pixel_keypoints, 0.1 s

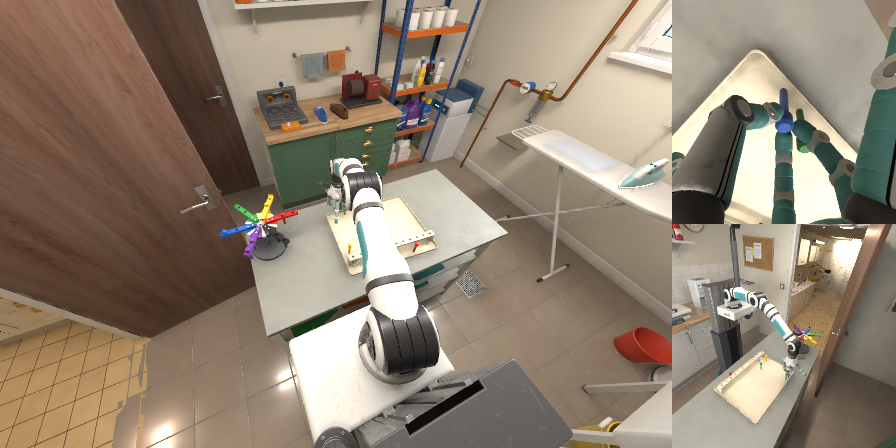R 11 -92 1172, 0 63 78, 97 -17 14, 16, tips 0 -15 146, 113 -37 129, 9 13 147, -10 13 146, -110 -36 132. Base. Camera 933, 0 -63 -78

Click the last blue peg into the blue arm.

R501447500499473501502471499t500510495i493502506m495493495r504494496l505502504 B500500500
